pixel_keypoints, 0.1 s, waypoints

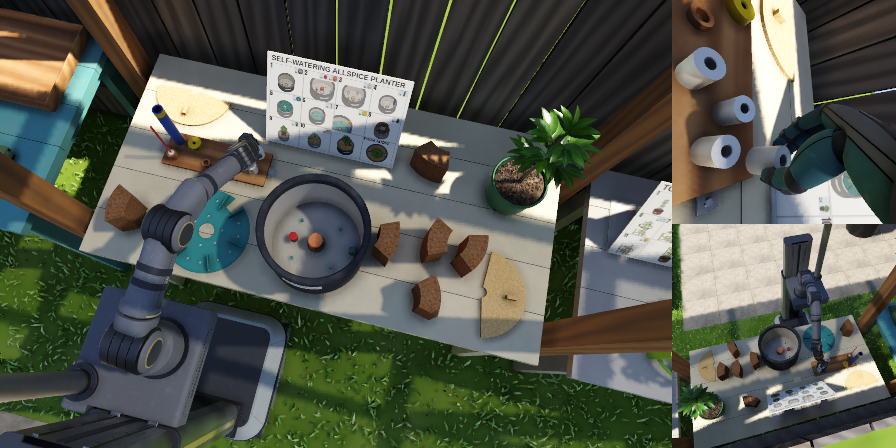R -242 -224 1436, 33 18 93, -44 -84 32, 23, tips 12 21 105, 18 56 105, 3 57 106. Base. Camera 1395, 0 -28 -96

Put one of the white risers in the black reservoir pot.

R391342411416373420413360417t501514496i499492498m500496499 B500501500
